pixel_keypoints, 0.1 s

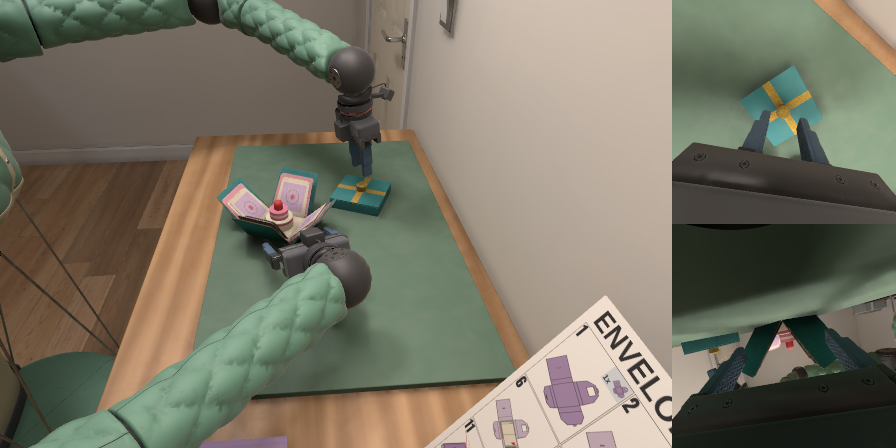R -70 32 865, -38 -23 90, -92 24 -32, 109. L 56 -127 1003, 13 77 63, 43 53 -73, 38. Base. Camera 586, 0 -81 -59

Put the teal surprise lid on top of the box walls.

R484553500 L519352516 B500500500
